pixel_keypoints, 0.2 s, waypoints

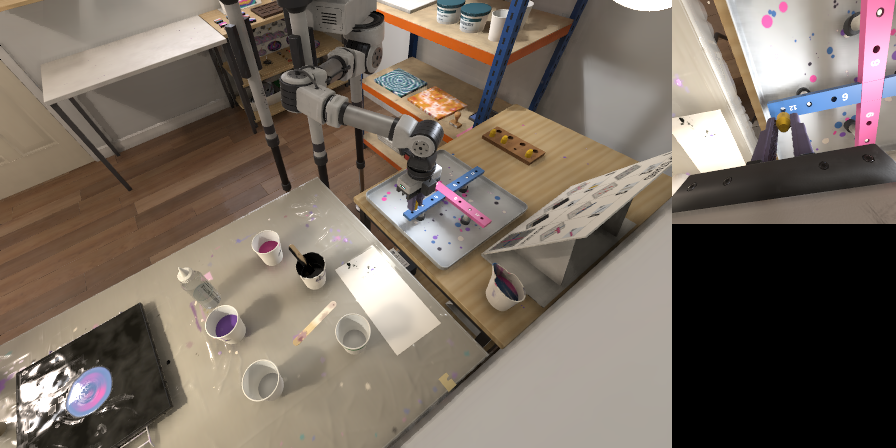R 224 -56 863, 10 60 79, 82 -50 28, 19. Base. Camera 774, -9 -60 -79

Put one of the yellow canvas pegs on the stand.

R582426510573474512579468506 B500500500
